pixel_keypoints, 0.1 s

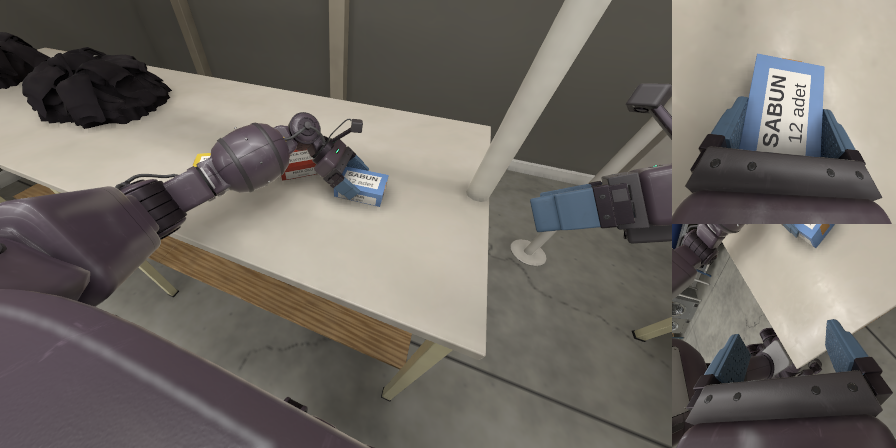R 271 -19 316, -69 15 71, 69 -15 71, 94. L 52 -108 631, 74 59 31, -32 72 -62, 79. Camera 1296, 0 -66 -75

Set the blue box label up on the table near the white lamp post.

R869439502 L483382491515448495524415488
